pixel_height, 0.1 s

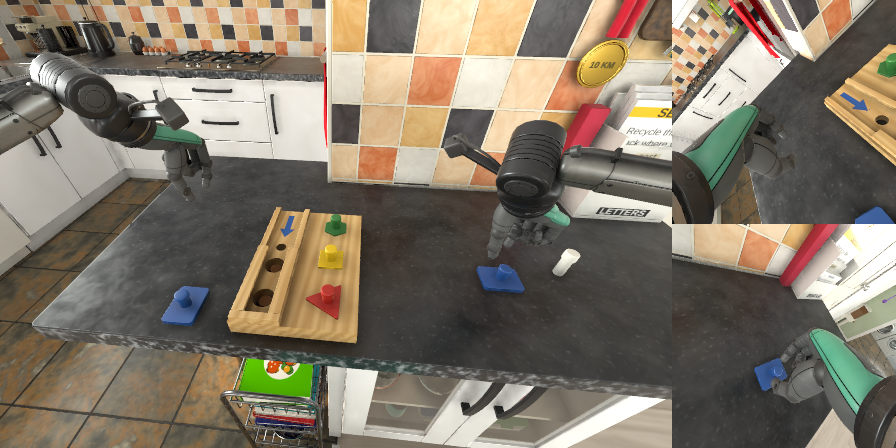R 285 331 344, 0 100 0, 83 0 55, 18, tips 15 24 124, 15 70 125, 7 44 74, -10 40 66, -21 39 59. L -251 279 439, -1 100 1, -25 1 -97, 17, tips 15 -24 124, 15 -69 125, 7 -43 74, -10 -41 66, -21 -39 59. Base. Camera 415, 1 64 77, 100 -1 0

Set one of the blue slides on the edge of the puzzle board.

R513248080500513500501t500500500i500499500m500500500r500500499l500500500 L197187136500500500501t500500500i500500500m500500499l500500500 B500500500
